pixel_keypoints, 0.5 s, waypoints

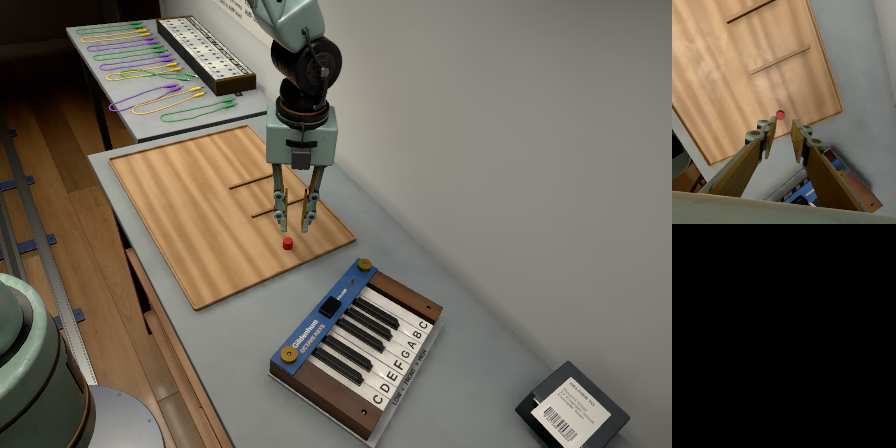R -85 -10 923, -12 73 68, 99 3 14, 30. Base. Camera 732, 13 -72 -69

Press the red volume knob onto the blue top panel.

R456435525441500525464502523 B500500500
